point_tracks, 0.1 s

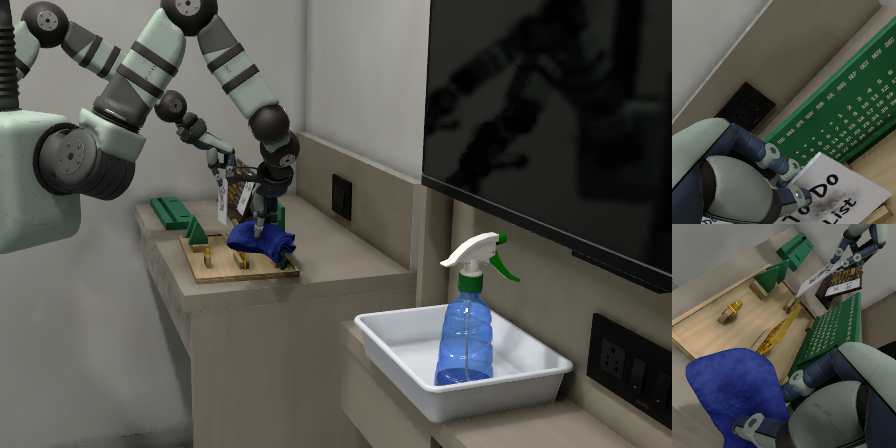R -142 12 1486, -5 97 25, -24 -25 94, 8, tips 26 19 105, 18 42 105, 3 36 105, -10 38 102. L -254 -97 1752, 7 97 23, -91 15 -39, 0, tips 13 -33 105, 20 -44 106, 5 -45 105, -8 -34 51. Base. Camera 507, 2 -97 -25
0: (262.5, 167.5, 1.456)
1: (262.0, 231.3, 1.472)
2: (259.8, 227.5, 1.499)
3: (0.026, 0.019, 0.105)
4: (0.018, 0.042, 0.105)
5: (0.003, 0.036, 0.105)
6: (-0.010, 0.038, 0.102)
10: (217.0, 126.8, 1.724)
11: (218.2, 180.6, 1.748)
12: (226.7, 179.4, 1.756)
13: (0.013, -0.033, 0.105)
14: (0.020, -0.044, 0.106)
15: (0.005, -0.045, 0.105)
16: (-0.008, -0.034, 0.051)
base: (0.000, 0.000, 0.000)

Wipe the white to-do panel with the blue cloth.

0: (262.5, 167.4, 1.456)
1: (261.7, 230.7, 1.476)
2: (260.1, 228.0, 1.495)
3: (0.015, 0.043, 0.098)
4: (0.016, 0.027, 0.099)
5: (0.004, 0.032, 0.102)
10: (211.0, 114.1, 1.717)
11: (210.6, 168.7, 1.728)
12: (218.5, 168.0, 1.740)
13: (0.014, -0.044, 0.101)
14: (0.018, -0.037, 0.104)
15: (0.005, -0.041, 0.103)
16: (-0.008, -0.034, 0.050)
